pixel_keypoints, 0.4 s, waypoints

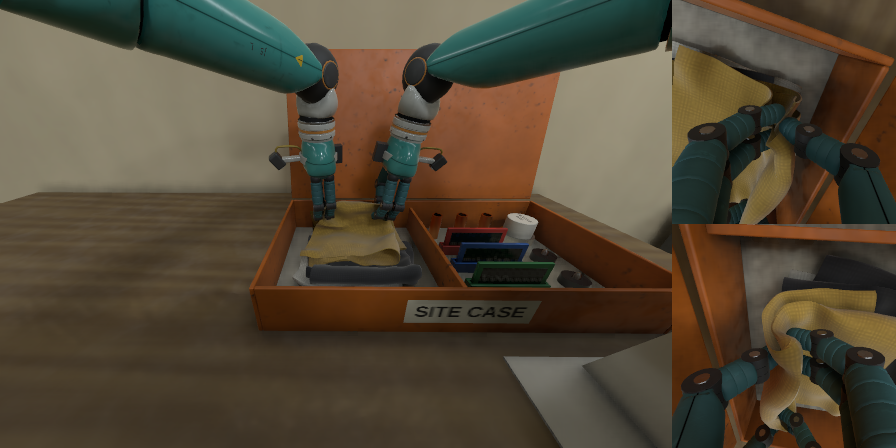R 89 -26 461, -18 80 58, 8 60 -80, 0, tips 0 -7 142, 12 10 145, -12 10 145. L -29 -25 465, 1 81 59, -23 -57 79, 0, tips 0 5 143, 12 -7 145, -12 -8 146. Base. Head 0 28. Camera 269, 0 -88 -47

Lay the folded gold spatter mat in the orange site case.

R562406522541482528544494519t500517491i500484493m500486493 L482407522485484524487493525t500481489i500515493m500518492 B500500500
